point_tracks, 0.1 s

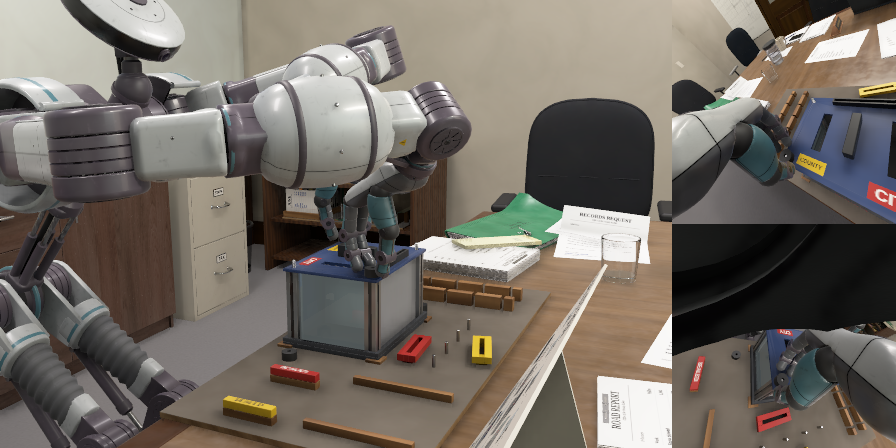R 56 58 1172, 2 98 21, -55 -17 82, 27, tips 21 34 153, 34 82 155, 9 81 154. L 17 9 1400, 1 98 21, -93 9 -36, 27, tips 21 -34 153, 34 -82 155, 9 -81 155. Base. Camera 1223, -1 -98 -21
0: (370.9, 184.0, 1.147)
1: (380.6, 264.1, 1.153)
2: (362.5, 257.8, 1.191)
3: (0.021, 0.034, 0.153)
4: (0.034, 0.082, 0.155)
5: (0.009, 0.081, 0.154)
10: (343.5, 163.1, 1.375)
11: (332.2, 229.1, 1.391)
12: (355.9, 226.7, 1.408)
13: (0.021, -0.034, 0.153)
14: (0.034, -0.082, 0.155)
15: (0.009, -0.081, 0.155)
base: (0.000, 0.000, 0.000)

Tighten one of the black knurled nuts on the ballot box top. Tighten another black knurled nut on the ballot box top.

0: (371.6, 184.7, 1.147)
1: (380.5, 264.6, 1.154)
2: (363.8, 258.6, 1.190)
3: (0.021, 0.037, 0.153)
4: (0.034, 0.079, 0.155)
5: (0.009, 0.079, 0.154)
10: (343.2, 163.8, 1.374)
11: (332.9, 229.6, 1.392)
12: (354.8, 227.5, 1.407)
13: (0.021, -0.037, 0.153)
14: (0.034, -0.079, 0.155)
15: (0.009, -0.078, 0.155)
